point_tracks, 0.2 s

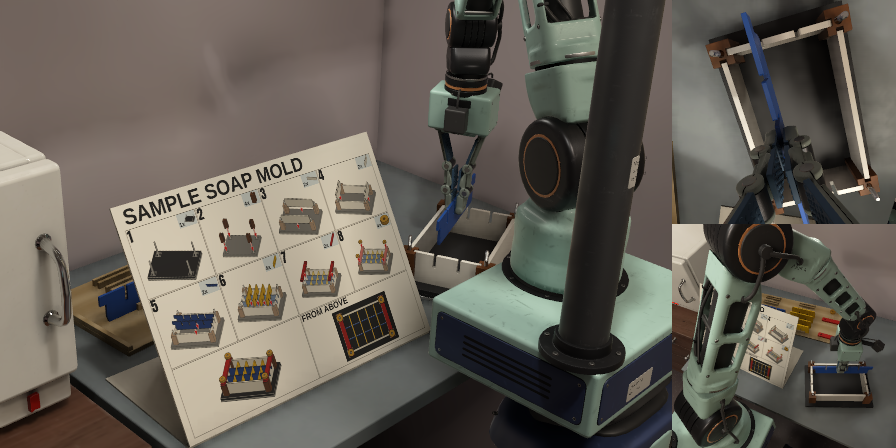R 189 -38 1654, -3 90 43, 92 19 -33, 3. Base. Camera 796, 3 -90 -43
0: (461.2, 127.0, 1.602)
1: (448.1, 197.5, 1.658)
2: (462.0, 200.2, 1.650)
base: (0.000, 0.000, 0.000)

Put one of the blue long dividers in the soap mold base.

0: (461.2, 130.1, 1.604)
1: (448.8, 200.5, 1.659)
2: (461.0, 202.9, 1.653)
